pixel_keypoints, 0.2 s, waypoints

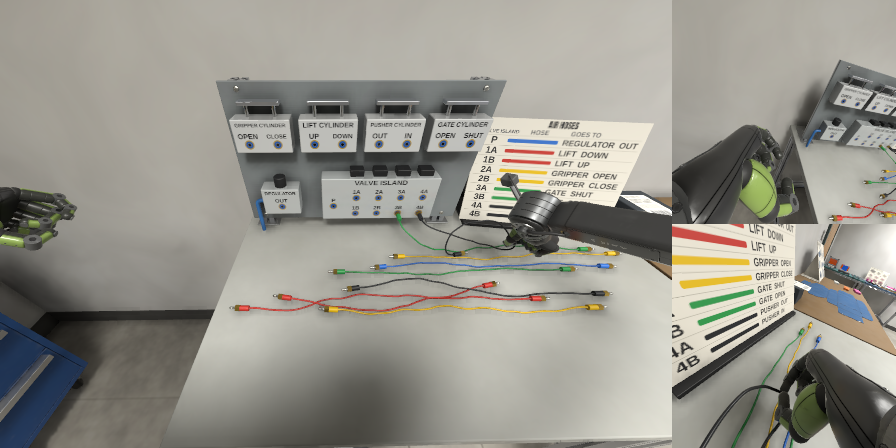R 470 56 629, -3 51 86, 99 -8 8, 0, tips 17 39 107, 19 51 108, 7 45 63, -11 43 56, -22 42 51. L -437 6 388, 77 37 52, 19 64 -74, 15, tips 17 -25 107, 17 -68 108, 6 -44 74, -10 -40 66, -21 -39 60. Base. Camera 1343, 0 -76 -65

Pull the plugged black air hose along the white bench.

R720494501t504524482i505478481m500500500r500500500l500500500 L128456499225517495241492504t500500500i499500500m500500500l500500500 B500500500
